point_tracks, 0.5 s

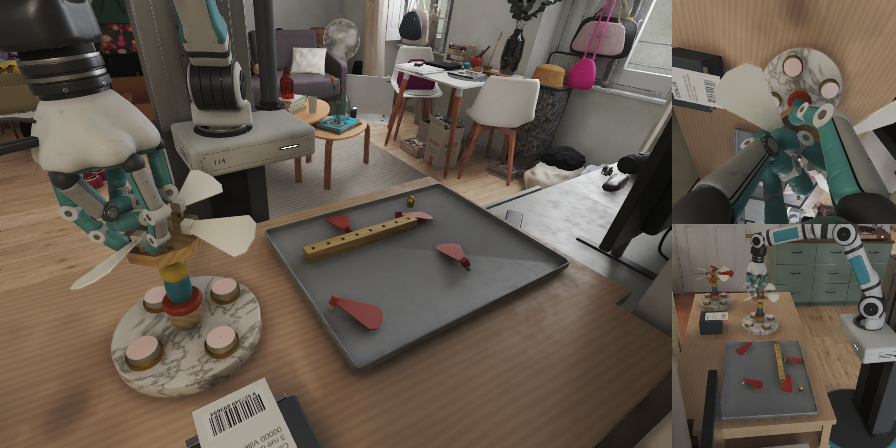R -213 13 385, 9 85 52, 22 -52 82, 25, tips 0 29 98, 21 -7 147, 5 -15 115, -4 -17 114, -21 -7 147. Base. Camera 431, 3 -83 -56
0: (89.6, 124.6, 0.323)
1: (124.0, 246.6, 0.367)
2: (152.4, 223.6, 0.404)
3: (0.000, 0.029, 0.098)
4: (0.021, -0.007, 0.147)
5: (0.005, -0.015, 0.115)
6: (-0.004, -0.017, 0.114)
7: (-0.021, -0.007, 0.147)
base: (0.000, 0.000, 0.000)

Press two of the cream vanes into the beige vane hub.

0: (85.2, 100.1, 0.313)
1: (117.4, 230.0, 0.355)
2: (150.6, 205.3, 0.396)
3: (0.000, 0.028, 0.100)
4: (0.019, -0.006, 0.147)
5: (-0.012, -0.017, 0.095)
6: (0.013, -0.018, 0.095)
7: (-0.020, -0.007, 0.147)
